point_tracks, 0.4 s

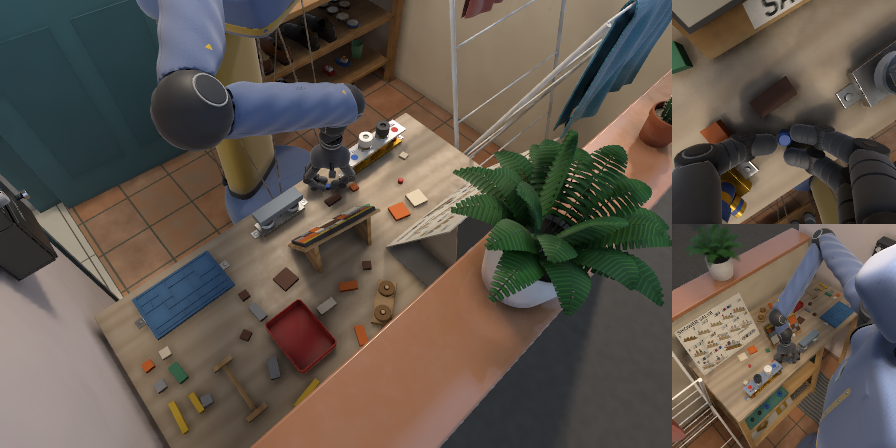R -25 -117 1277, -6 55 84, -100 -3 -6, 10, tips 0 -19 159, 15 16 161, -15 11 160. Base. Camera 1009, 1 -55 -84
0: (329.0, 158.2, 1.177)
1: (331.8, 184.8, 1.278)
2: (322.0, 184.5, 1.276)
3: (0.000, -0.019, 0.159)
4: (0.015, 0.016, 0.161)
5: (-0.015, 0.011, 0.160)
base: (0.000, 0.000, 0.000)

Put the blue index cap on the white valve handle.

0: (329.0, 158.2, 1.177)
1: (330.3, 184.8, 1.278)
2: (323.5, 184.6, 1.277)
3: (0.000, -0.013, 0.159)
4: (0.015, 0.011, 0.160)
5: (-0.015, 0.006, 0.160)
